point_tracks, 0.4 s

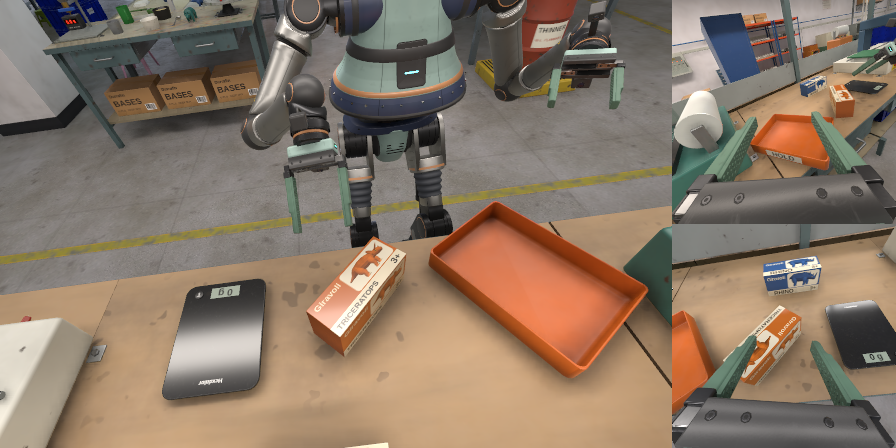R -24 -1 545, 13 99 -5, -96 14 24, 80. L 443 -222 569, -42 79 -45, -86 -20 47, 80. Camera 1377, -10 -67 -74
0: (312.3, 154.0, 0.551)
1: (349.3, 218.0, 0.533)
2: (294.1, 226.1, 0.557)
10: (585.8, 62.2, 0.622)
11: (548.5, 99.3, 0.592)
12: (616.8, 100.1, 0.545)

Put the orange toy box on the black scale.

0: (346.8, 169.8, 0.535)
1: (367.4, 244.0, 0.529)
2: (313.9, 235.4, 0.566)
10: (585.9, 62.2, 0.622)
11: (548.5, 99.2, 0.592)
12: (616.8, 100.0, 0.545)
